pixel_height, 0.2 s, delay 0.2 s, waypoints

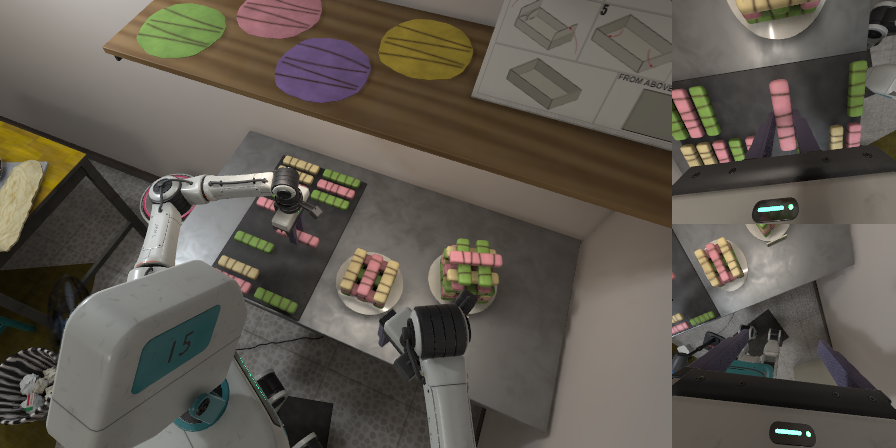R 108 763 142, 0 100 0, 60 0 -80, 128. L -148 1063 586, -1 100 0, -41 0 -91, 32. Base. Camera 1175, -3 86 50, 100 3 0

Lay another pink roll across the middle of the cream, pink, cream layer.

R410371412500500500500 L324245130499501499499 B500500500
